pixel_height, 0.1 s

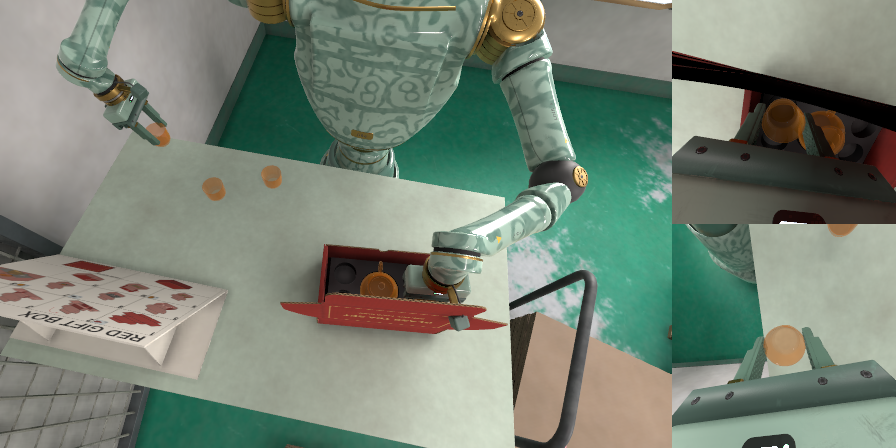R -440 685 586, 31 95 -2, -7 0 -100, 50. L 204 685 146, -2 98 -18, -100 0 8, 51. Base. Camera 771, 3 90 43, 100 -4 0

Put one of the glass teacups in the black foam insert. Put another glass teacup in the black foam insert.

R156130086500500500490 L417305060499500500490 B500500500
